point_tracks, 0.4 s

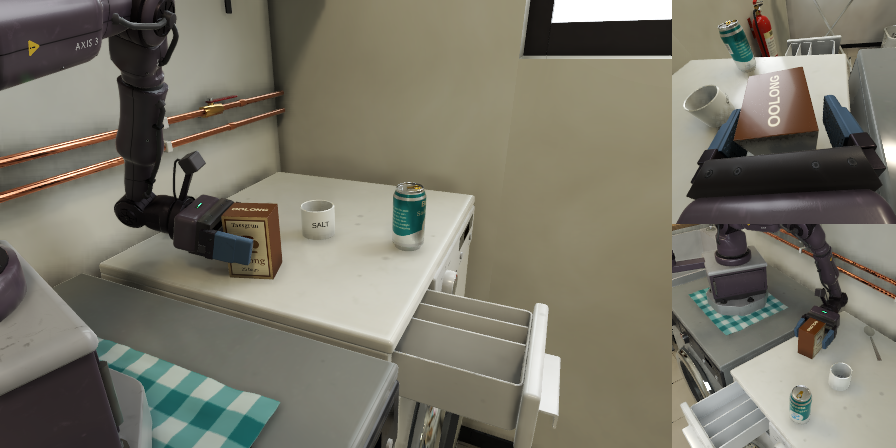R -123 17 671, 97 24 -5, -14 40 -91, 88. Camera 338, -3 -92 -40
0: (175.5, 215.7, 0.676)
1: (262.9, 220.4, 0.720)
2: (240.5, 251.3, 0.622)

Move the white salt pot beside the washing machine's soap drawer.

0: (174.3, 198.3, 0.678)
1: (260.2, 216.2, 0.718)
2: (230.1, 246.4, 0.622)
